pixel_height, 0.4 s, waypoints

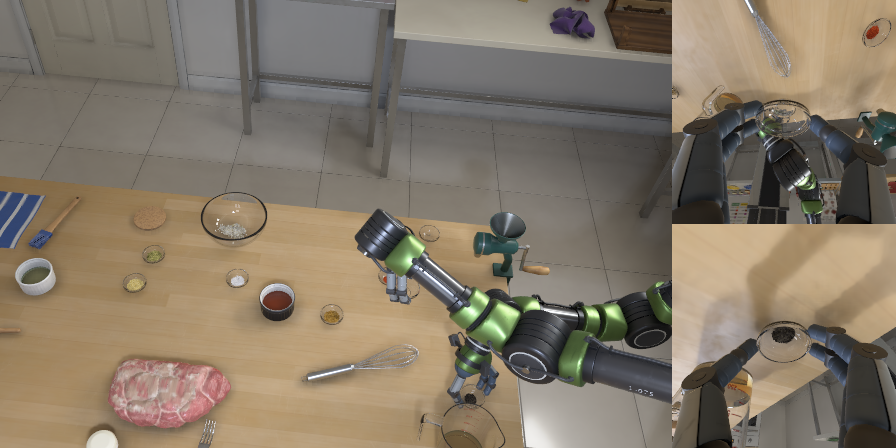R 383 1384 750, 14 97 -22, 84 0 53, 54, tips 0 -37 146, 12 34 147, -12 35 147. L 205 1131 865, 25 97 -8, 32 0 95, 51, tips 0 35 145, 12 -31 147, -12 -34 147. Base. Camera 1412, 4 74 68, 100 -5 0

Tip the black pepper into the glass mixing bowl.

R473376077503501502483t500511498i500492499m500492499 L405284281500500500485t500492499i500506499m500509499 B500500500
